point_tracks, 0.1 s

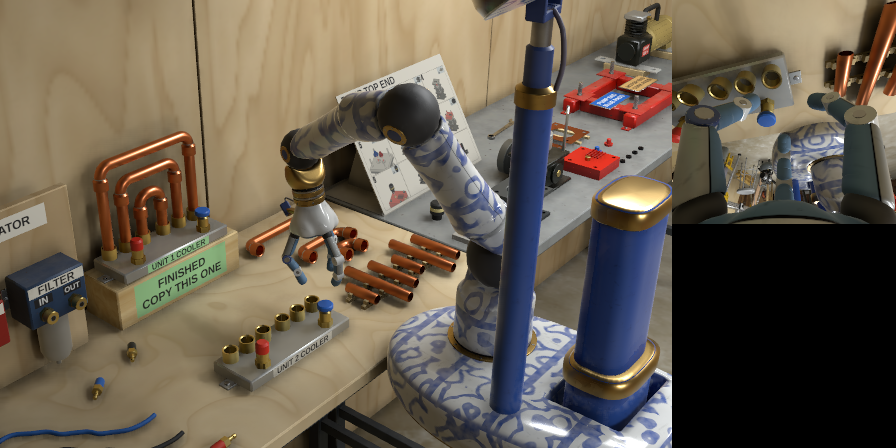R -25 94 1852, 15 92 37, 98 -18 5, 62, tips 0 -39 147, 34 19 147, -34 20 147. Base. Camera 1053, 0 -88 -47
0: (311.5, 214.4, 1.808)
1: (300.5, 276.4, 1.850)
2: (342.8, 268.3, 1.854)
3: (0.000, -0.039, 0.147)
4: (0.034, 0.019, 0.147)
5: (-0.034, 0.020, 0.147)
base: (0.000, 0.000, 0.000)

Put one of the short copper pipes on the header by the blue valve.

0: (309.7, 210.9, 1.827)
1: (303.2, 275.9, 1.851)
2: (339.4, 261.4, 1.885)
3: (0.000, -0.040, 0.147)
5: (-0.034, 0.019, 0.147)
